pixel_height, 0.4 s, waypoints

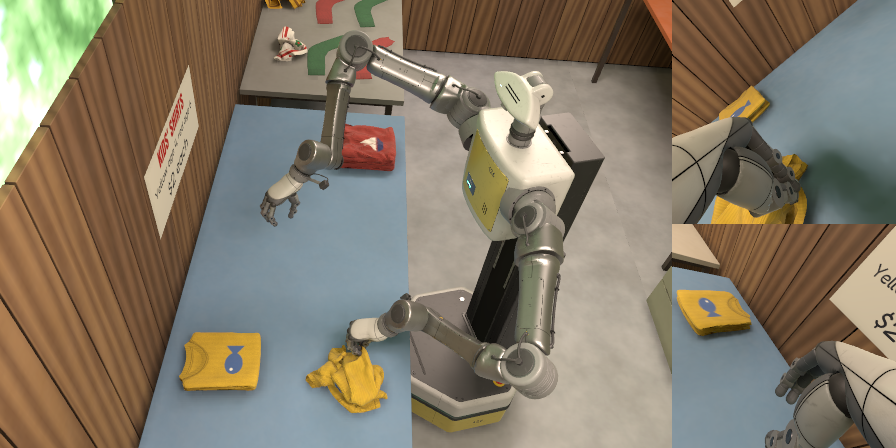R -105 1367 1249, 0 100 0, -90 0 -44, 39, tips 14 23 134, 25 78 135, 6 79 135, -12 79 132. L 136 1522 906, 0 100 0, 99 0 -15, 0, tips 17 -44 135, 25 -50 134, 8 -55 136, -11 -51 131. Base. Camera 1590, 3 74 67, 100 -4 0

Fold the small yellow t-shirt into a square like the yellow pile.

R282214225500498501500t500500500i500500500m500499500r500500500 L360339091500501500500t507454471i492523486m497516491r500500500 B500500500
